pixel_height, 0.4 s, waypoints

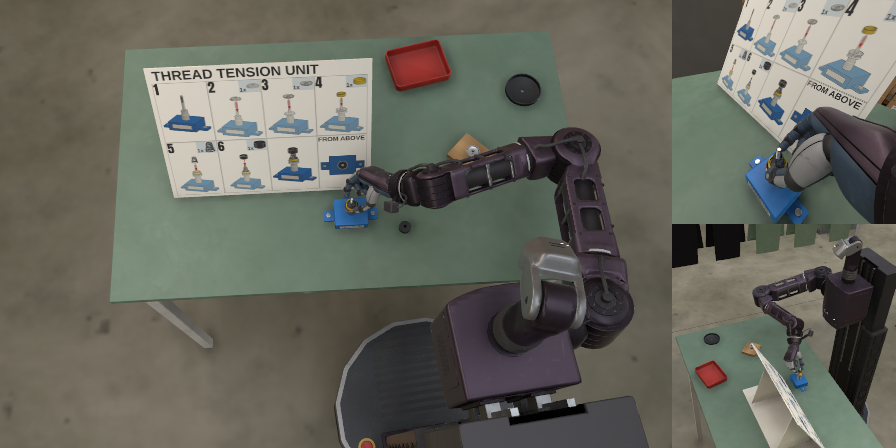R 39 1200 469, -49 83 -29, -51 0 86, 14, tips 13 20 105, 13 58 105, 5 36 63, -9 34 56, -18 33 50. Base. Camera 1278, 0 94 33, 100 0 0

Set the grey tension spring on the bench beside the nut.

R352200078500500500492t500506500i500495500m500500500r500500500l500500500 B500500500
